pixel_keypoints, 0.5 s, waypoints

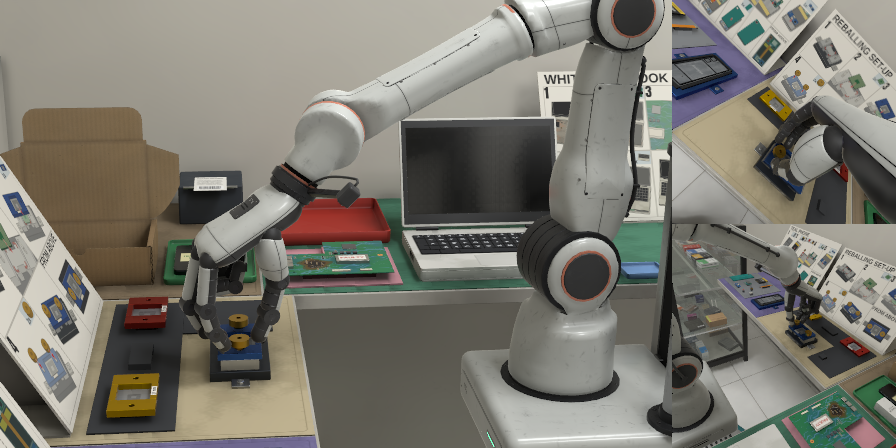R -126 141 1466, 0 95 31, -95 9 -29, 28, tips 21 42 176, 34 92 178, 9 91 178, -14 58 93, -30 55 84. Base. Camera 648, 1 -95 -31

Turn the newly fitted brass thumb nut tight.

R402530501419651507389668492t500500500i500499500m500500500r500500499l501500500 B500500500
